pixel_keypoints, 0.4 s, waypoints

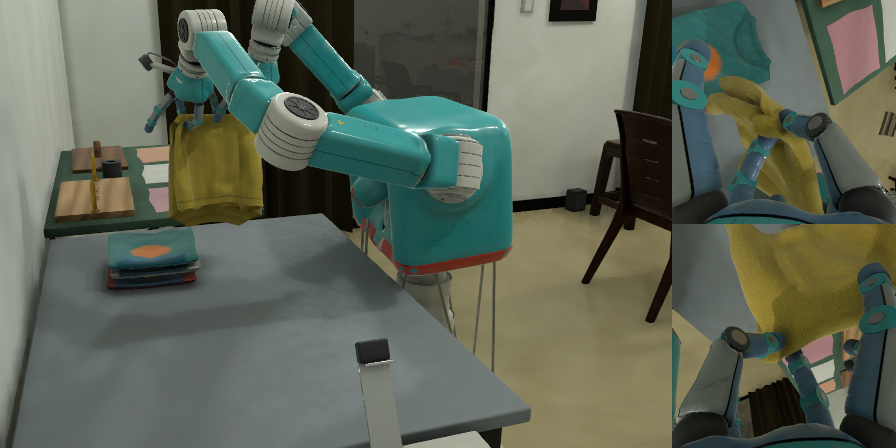R -176 -220 1391, -28 82 51, -65 -55 53, 0, tips 0 -7 119, 75 0 122, 0 5 125, -76 0 122. L -300 -206 1358, -31 62 72, -59 -72 36, 2, tips 0 2 123, 75 0 122, 0 -13 119, -76 0 122. Base. Camera 539, 0 -95 -31

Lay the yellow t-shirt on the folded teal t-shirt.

R366264544356340553351331551t500521482i500500499m500460457r500500500 L307296554290336554293346559t500472475i500500500m500533474r500500500 B500500500
